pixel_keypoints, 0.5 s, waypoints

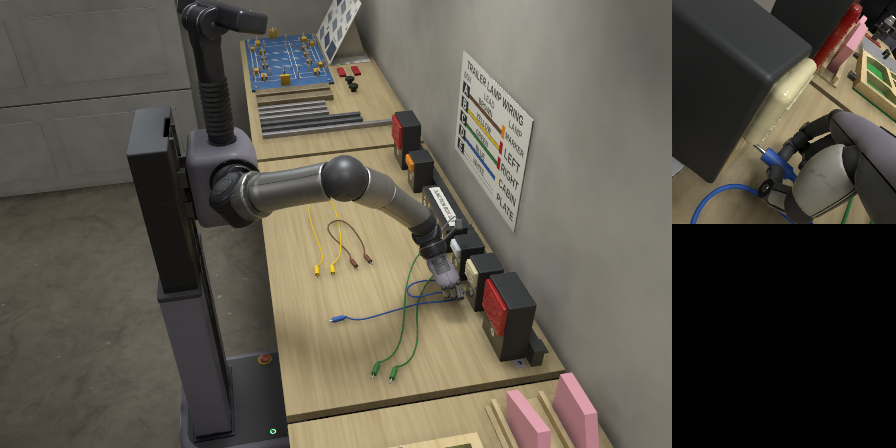R 287 171 1441, 33 73 60, 20 57 -80, 1, tips 17 29 90, 16 47 92, 5 38 52, -8 37 47. Base. Camera 1845, -4 -81 -59

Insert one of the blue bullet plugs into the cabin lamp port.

R612551501621601499623607503t501511494i502490494m500500500r500500499 B500500500
